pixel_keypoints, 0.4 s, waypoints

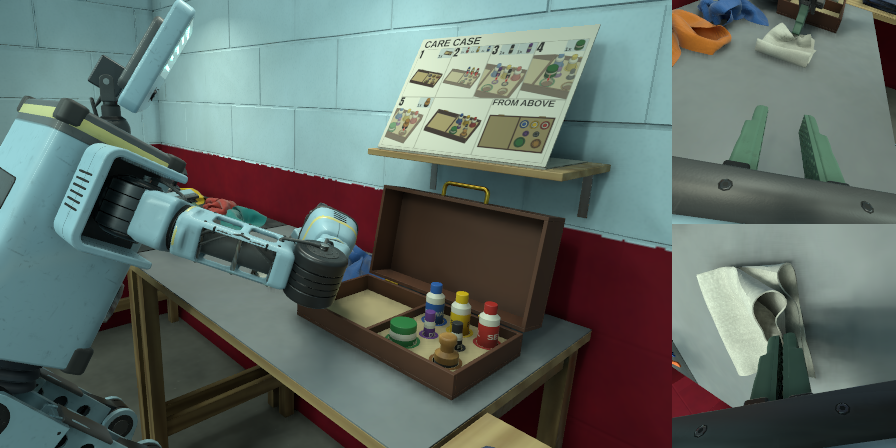R -110 125 1267, -43 63 65, 51 76 -41, 2. L -421 -22 1481, 75 51 -41, -58 21 -79, 31. Base. Camera 477, 3 -97 -25

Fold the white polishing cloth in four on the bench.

R477534498458570498459577501 L339459500
